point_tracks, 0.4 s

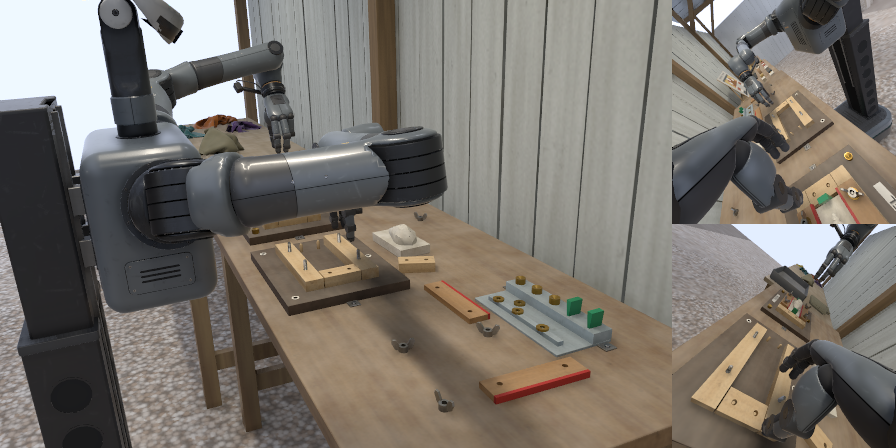R 19 8 1232, 4 95 32, -26 -29 92, 68, tips 17 5 124, 27 89 125, 6 89 125, -13 40 67. L -156 -212 1577, 6 94 33, -36 -28 89, 54, tips 16 -11 124, 27 -82 125, 6 -82 125, -13 -40 66. Base. Camera 542, -6 -94 -32
0: (341.6, 171.0, 1.194)
1: (349.8, 233.0, 1.191)
2: (338.3, 220.6, 1.272)
3: (0.017, 0.005, 0.124)
4: (0.027, 0.089, 0.125)
5: (0.006, 0.089, 0.125)
6: (-0.013, 0.040, 0.067)
10: (272.9, 99.2, 1.538)
11: (273.4, 142.1, 1.610)
12: (280.8, 146.6, 1.544)
13: (0.016, -0.011, 0.124)
14: (0.027, -0.082, 0.125)
15: (0.006, -0.082, 0.125)
16: (-0.013, -0.040, 0.066)
base: (0.000, 0.000, 0.000)

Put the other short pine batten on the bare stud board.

0: (378.7, 179.4, 1.238)
1: (383.4, 239.5, 1.235)
2: (376.4, 226.3, 1.318)
4: (0.028, 0.089, 0.125)
6: (-0.013, 0.040, 0.066)
10: (272.9, 99.3, 1.538)
11: (273.4, 142.1, 1.610)
12: (280.8, 146.6, 1.544)
14: (0.027, -0.081, 0.125)
